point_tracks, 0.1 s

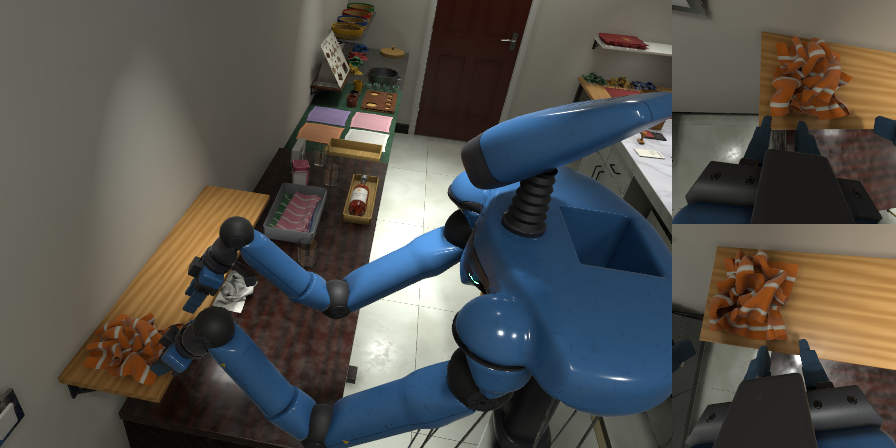R -343 179 1205, -56 71 42, -13 -58 80, 42. L -361 287 1069, -62 44 65, 34 -59 73, 35. Base. Camera 1247, 7 -82 -57
0: (213.9, 264.3, 1.155)
1: (189.2, 308.0, 1.180)
2: (191.6, 289.5, 1.230)
10: (188.1, 343.0, 0.992)
11: (170.9, 349.5, 1.090)
12: (155.5, 370.2, 1.049)
base: (0.000, 0.000, 0.000)

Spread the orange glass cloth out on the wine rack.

0: (206.5, 265.9, 1.157)
1: (185.0, 311.4, 1.181)
2: (184.9, 293.9, 1.228)
10: (184.6, 348.9, 0.997)
11: (169.4, 352.6, 1.097)
12: (154.4, 371.3, 1.062)
